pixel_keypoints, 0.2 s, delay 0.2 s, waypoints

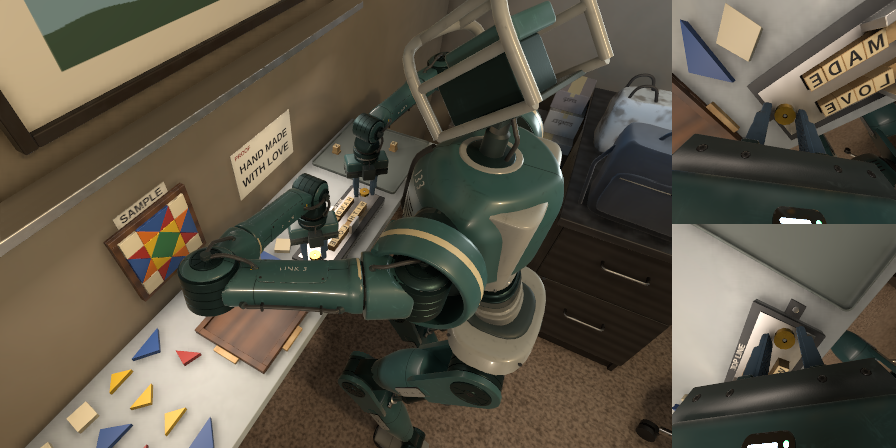R 80 -94 1131, 1 68 73, 99 -13 11, 35. L -53 74 974, 0 68 73, 97 -17 16, 35. Base. Camera 802, -1 -68 -73

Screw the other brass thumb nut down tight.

R530392489518445490536442490 L475486487488535489467541489 B499500500
